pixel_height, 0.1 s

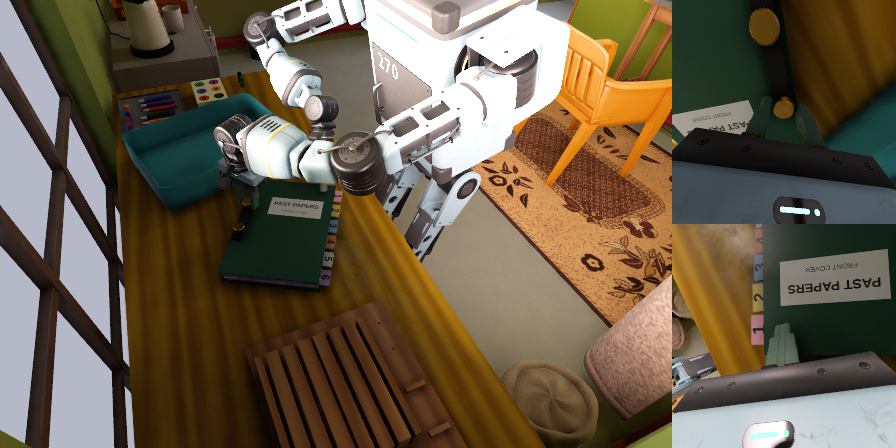R -16 757 850, 4 82 -58, -100 1 -5, 0. L -212 743 776, -1 100 2, -85 -1 52, 35. Base. Camera 813, 2 73 68, 100 -2 0

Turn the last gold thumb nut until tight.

R322187054501500500500 L247200069501445500500
